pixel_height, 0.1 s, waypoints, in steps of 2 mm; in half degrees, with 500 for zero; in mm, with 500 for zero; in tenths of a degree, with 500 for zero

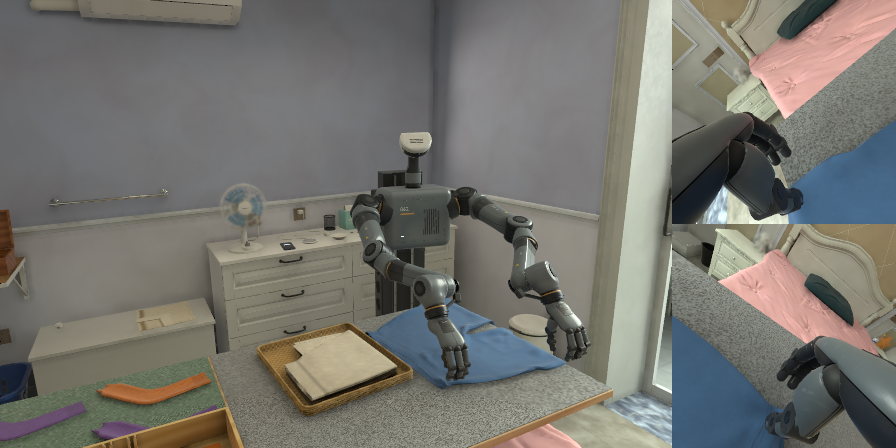R 293 655 1096, 0 100 0, 31 0 -95, 41, tips 16 18 124, 26 76 125, 6 76 125, -15 76 121. L 623 660 1179, 0 100 0, -39 0 92, 41, tips 17 -18 123, 26 -75 125, 6 -76 125, -15 -76 121. Base. Camera 1541, -1 22 97, 100 3 0

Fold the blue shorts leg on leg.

R452371437500501501499t500500500i500500500r500500500 L561353435500500500499t500500500i501500500r500500500 B500500500
